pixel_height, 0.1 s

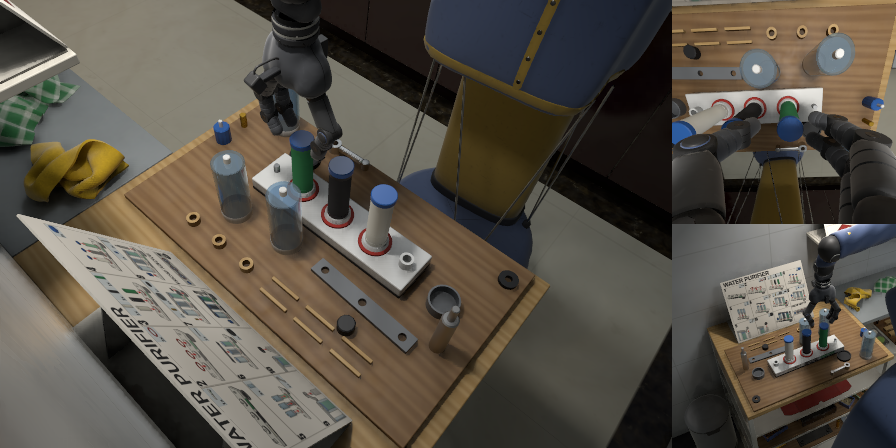R -35 562 570, 1 100 0, -68 0 74, 62, tips 0 -43 177, 15 41 178, -15 41 178. Camera 760, 3 82 58, 100 -4 0

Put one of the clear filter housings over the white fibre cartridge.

R292141212500463500502t500499500i500501500m500501500
